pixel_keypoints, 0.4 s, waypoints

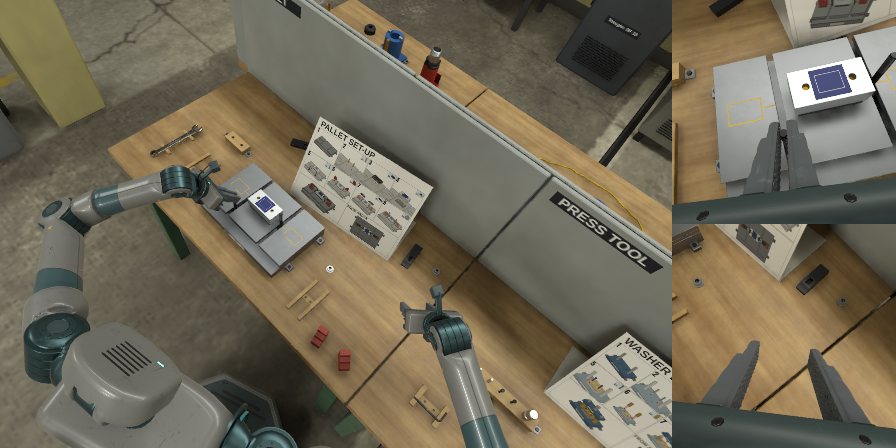R 215 225 1122, -9 -4 100, 99 5 9, 60. L -324 -85 1326, 35 10 93, 65 69 -32, 8. Base. Camera 1239, 10 -50 -86

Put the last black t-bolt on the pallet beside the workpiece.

R592641500 L388435518413448517408442515
